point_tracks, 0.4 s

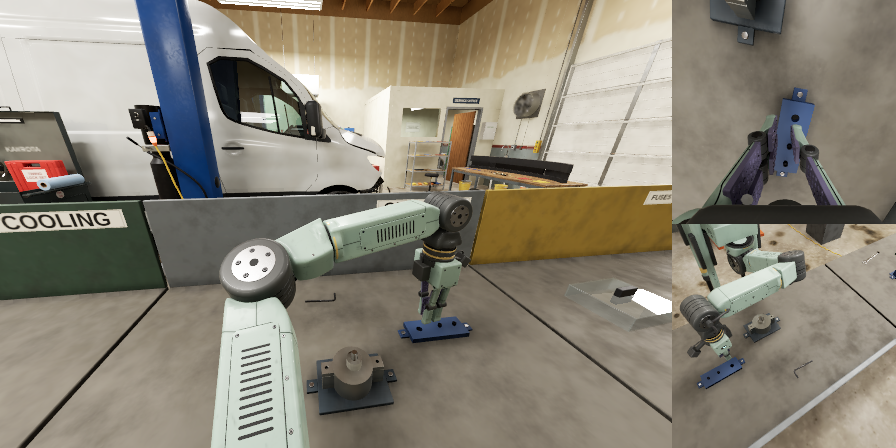R 215 205 527, -1 94 34, -30 -33 89, 17. Base. Camera 465, 0 -94 -35
0: (434.6, 265.5, 0.486)
1: (431.8, 315.5, 0.511)
2: (421.4, 305.0, 0.543)
base: (0.000, 0.000, 0.000)

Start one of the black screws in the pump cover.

0: (448.7, 270.7, 0.523)
1: (447.3, 316.1, 0.551)
2: (433.6, 307.6, 0.579)
